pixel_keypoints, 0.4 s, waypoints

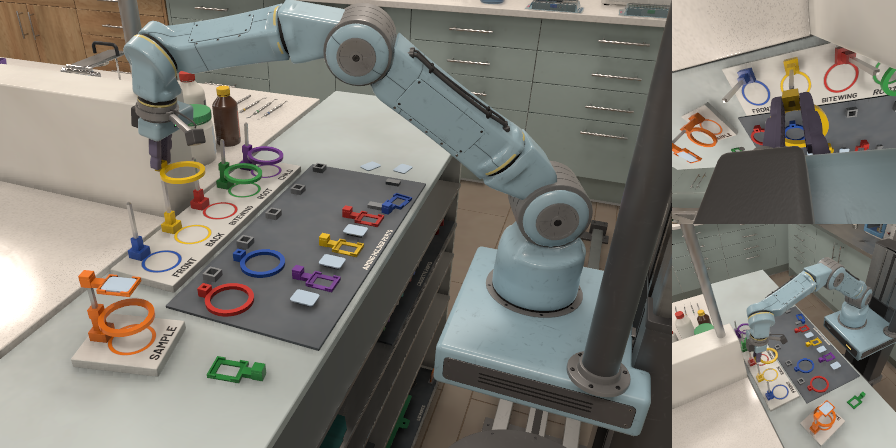R -313 -111 1101, -15 82 55, 40 -46 79, 16. Camera 1529, -2 -86 -51

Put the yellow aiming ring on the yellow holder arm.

R324338516322432521328426509
